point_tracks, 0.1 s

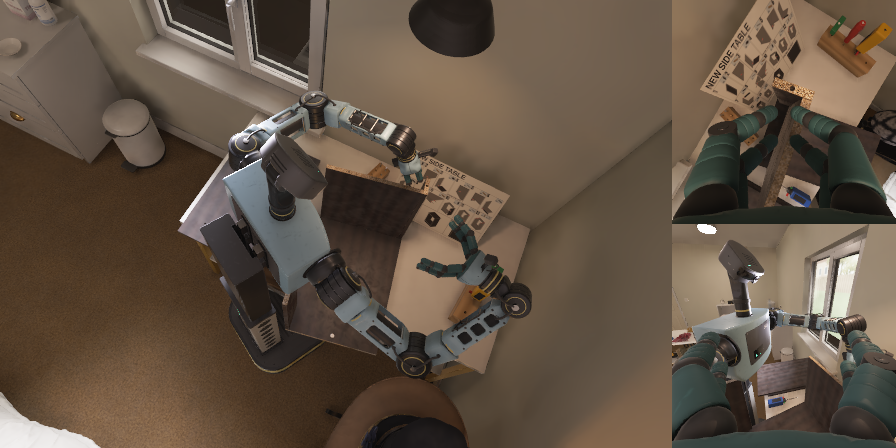R 251 45 1064, -77 -60 20, 63 -69 37, 112, tips 18 -73 127, 19 73 127, -19 73 127, -19 -73 127. L 260 -162 1448, 33 35 88, 8 91 -40, 12, tips 18 14 132, 19 -14 131, -19 -14 131, -19 14 131. Base. Camera 2448, 8 -40 -91
0: (479.5, 272.2, 1.041)
1: (423.1, 260.8, 1.040)
2: (452.5, 222.8, 1.089)
3: (0.018, -0.073, 0.127)
4: (0.019, 0.073, 0.127)
5: (-0.019, 0.073, 0.127)
6: (-0.019, -0.073, 0.127)
10: (406.8, 156.3, 1.342)
11: (414.2, 178.3, 1.441)
12: (412.8, 169.8, 1.454)
13: (0.018, 0.014, 0.132)
14: (0.019, -0.014, 0.131)
15: (-0.019, -0.014, 0.131)
16: (-0.019, 0.014, 0.131)
base: (0.000, 0.000, 0.000)

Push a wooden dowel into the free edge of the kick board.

0: (479.2, 272.3, 1.041)
1: (422.8, 260.9, 1.041)
2: (452.3, 222.9, 1.089)
3: (0.018, -0.074, 0.126)
10: (408.3, 147.2, 1.372)
11: (416.1, 171.1, 1.466)
12: (414.5, 162.5, 1.482)
13: (0.018, 0.016, 0.132)
14: (0.019, -0.015, 0.131)
15: (-0.019, -0.015, 0.131)
16: (-0.019, 0.016, 0.131)
